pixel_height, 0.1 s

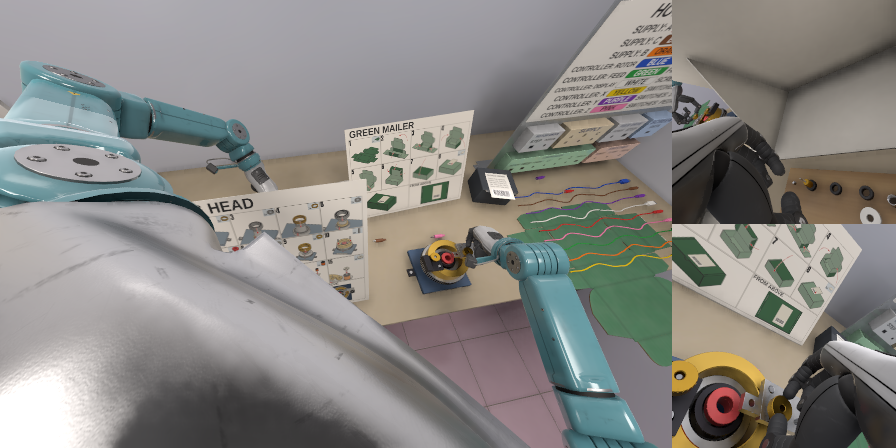R 366 571 259, 0 100 0, 24 0 97, 10, tips 18 30 106, 18 66 107, 7 44 70. L -201 567 415, 0 100 0, -75 0 66, 11, tips 17 -28 107, 18 -66 107, 6 -44 74. Base. Head 39 58. Camera 673, 0 85 53, 100 0 0

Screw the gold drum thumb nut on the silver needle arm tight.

R467252101499450500504t499497501i500503500m500500501 L271206106500500500501t500500500i500500500m499500500 B500500500
